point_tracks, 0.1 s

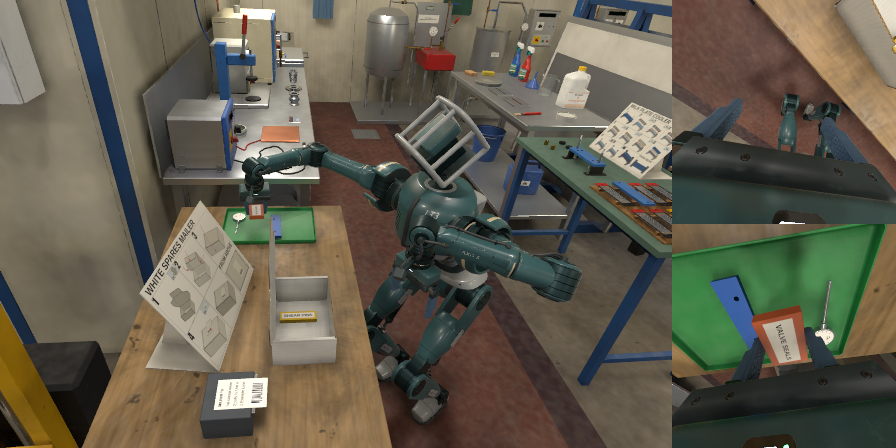R -305 -52 1578, -9 68 73, -98 7 -18, 55. L 192 192 1055, -5 84 54, -58 -47 67, 110. Base. Camera 1721, 5 -84 -55
0: (253.7, 186.0, 1.491)
1: (265.2, 208.8, 1.585)
2: (245.4, 210.1, 1.571)
10: (417.4, 261.1, 0.990)
11: (393.0, 283.6, 1.099)
12: (428.7, 313.5, 1.012)
base: (0.000, 0.000, 0.000)

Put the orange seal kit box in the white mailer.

0: (255.2, 186.7, 1.484)
1: (266.2, 209.4, 1.579)
2: (247.0, 210.8, 1.564)
